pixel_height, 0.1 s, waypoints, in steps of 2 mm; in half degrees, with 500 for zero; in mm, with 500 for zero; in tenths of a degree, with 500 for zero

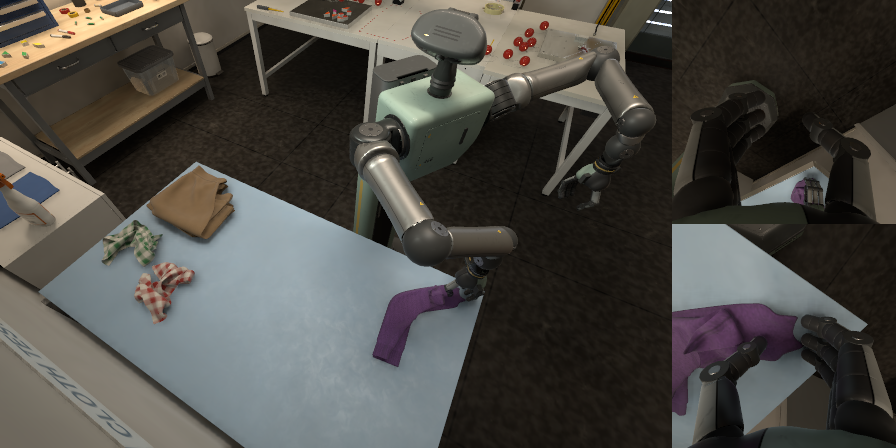R 420 997 462, -4 100 -1, 99 4 11, 39, tips 0 -29 145, 23 28 147, 0 28 147, -23 28 147. L 831 830 732, 0 100 0, 27 0 -96, 43, tips 0 31 145, 23 -30 146, 0 -30 147, -23 -30 147. Base. Camera 1824, 0 80 60, 100 0 0

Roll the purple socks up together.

R458292411t500500500i500500500m500500500r500500500 L573199497500500500501t500501499i500500500m500500499r500500499 B500500500
